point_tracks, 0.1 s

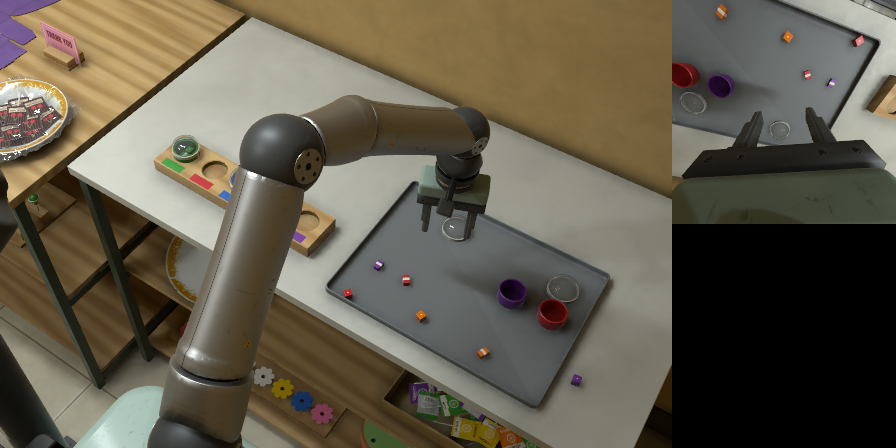R 190 5 1355, -1 64 77, -98 -17 13, 61. Base. Camera 1181, 1 -64 -77
0: (454.4, 178.3, 1.262)
1: (469.3, 230.0, 1.349)
2: (422.2, 222.0, 1.360)
base: (0.000, 0.000, 0.000)

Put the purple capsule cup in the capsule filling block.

0: (480.4, 196.5, 1.266)
1: (493.5, 247.1, 1.353)
2: (446.4, 238.5, 1.364)
